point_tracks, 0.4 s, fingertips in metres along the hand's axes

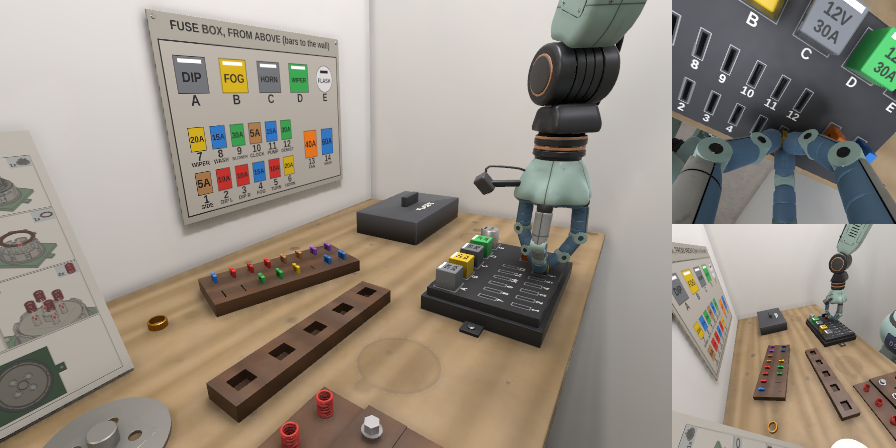R 298 54 530, 4 95 32, 63 -27 73, 0, tips 0 -10 145, 5 4 145, -6 4 144. Base. Camera 282, -4 -95 -31
0: (553.3, 178.2, 0.492)
1: (539.1, 262.5, 0.523)
2: (542.2, 257.7, 0.538)
3 thumb: (0.000, -0.010, 0.145)
4 index: (0.005, 0.004, 0.145)
5 middle: (-0.006, 0.004, 0.144)
base: (0.000, 0.000, 0.000)

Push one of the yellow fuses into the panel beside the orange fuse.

0: (551.9, 188.8, 0.497)
1: (536.2, 274.8, 0.519)
2: (542.8, 264.0, 0.551)
3 thumb: (0.000, 0.014, 0.131)
4 index: (-0.021, -0.012, 0.121)
5 middle: (0.019, -0.011, 0.122)
